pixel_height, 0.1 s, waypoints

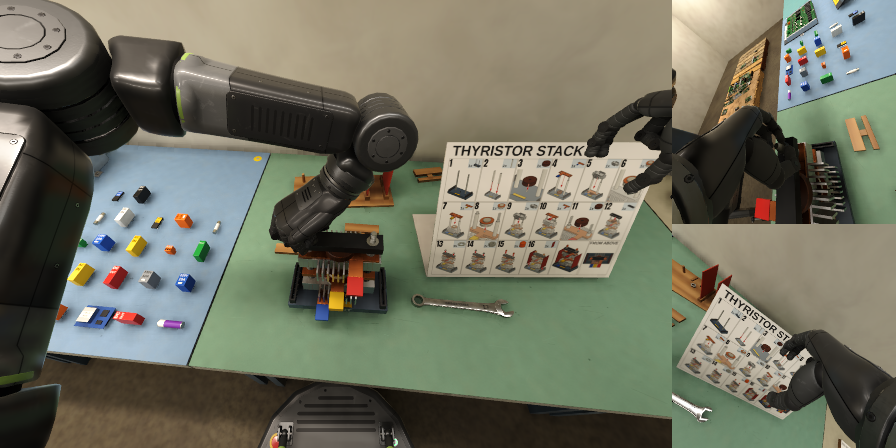R 403 248 302, 0 100 0, 0 0 100, 62, tips 15 8 124, 23 85 125, 6 85 126, -10 41 66, -21 39 59. L -53 368 255, 0 100 1, 96 -1 30, 5, tips 26 -33 105, 19 -59 105, 6 -47 65, -10 -41 57, -22 -40 52. Base. Head 0 48. Camera 566, 0 79 62, 100 0 0

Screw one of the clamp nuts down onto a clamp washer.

R614166316500500500501t500500500i501500500m501500500r500500499l500500499 L304240198500501500502t498502500i500499500m500501501r500500500l500500500 B500500500 E501500
